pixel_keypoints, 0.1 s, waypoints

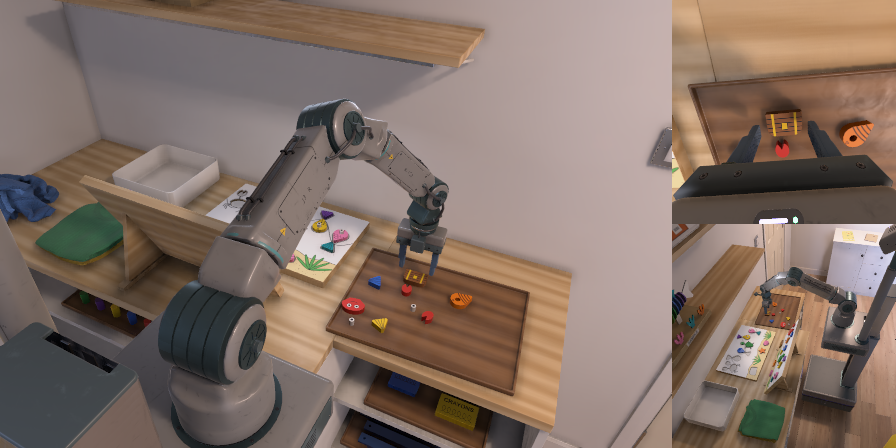R 205 105 1222, -2 80 60, 92 24 -30, 67. Base. Camera 861, 2 -80 -59

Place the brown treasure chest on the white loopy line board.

R585513507562562507596576508 B500500500
